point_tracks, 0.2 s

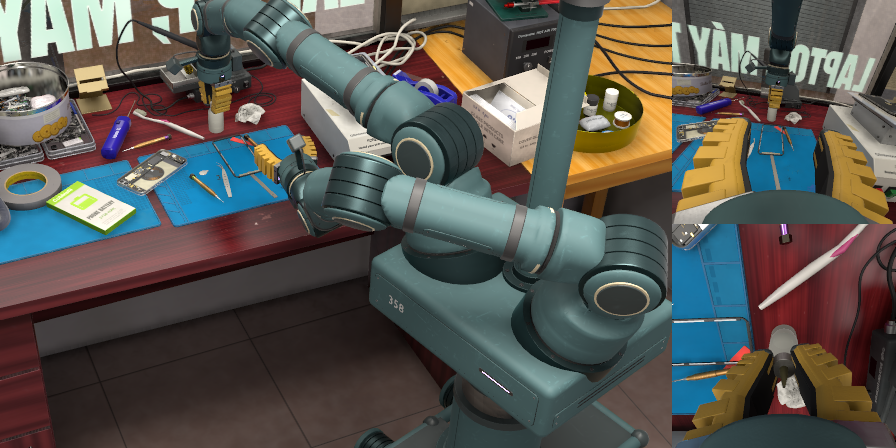R -249 -251 2309, -4 79 62, -53 -54 65, 13. L -96 -133 2005, -38 -58 72, 92 -21 32, 54. Camera 2053, 3 -79 -62
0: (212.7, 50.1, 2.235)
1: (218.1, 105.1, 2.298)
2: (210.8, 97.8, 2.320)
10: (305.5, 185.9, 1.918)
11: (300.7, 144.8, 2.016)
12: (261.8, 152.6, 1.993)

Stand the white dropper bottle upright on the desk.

0: (212.6, 50.1, 2.235)
1: (217.3, 104.4, 2.301)
2: (211.5, 98.5, 2.318)
10: (305.6, 186.0, 1.918)
11: (300.3, 144.9, 2.016)
12: (262.2, 152.6, 1.993)
